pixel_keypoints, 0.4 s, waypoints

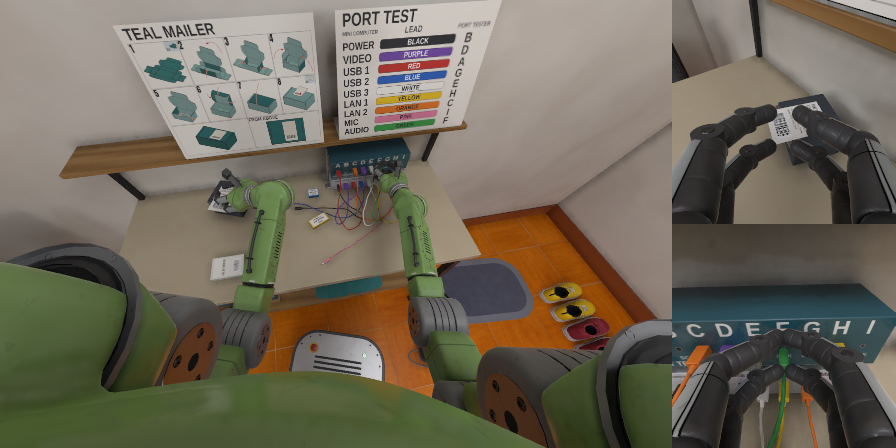R 173 -207 833, -18 -65 74, 98 -16 9, 0, tips 18 -6 146, 18 5 146, -18 8 146, -18 -8 146. L -342 -92 700, -78 -11 62, 47 -75 46, 13, tips 18 15 146, 18 -14 147, -18 -15 147, -18 14 147. Base. Camera 735, 0 -52 -85

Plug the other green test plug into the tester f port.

R556435507542411507547410507t500508496i500487494m500485493r500516493 L411456500394449500387460500t500499500i500500499m500500500r500500500 B500500500
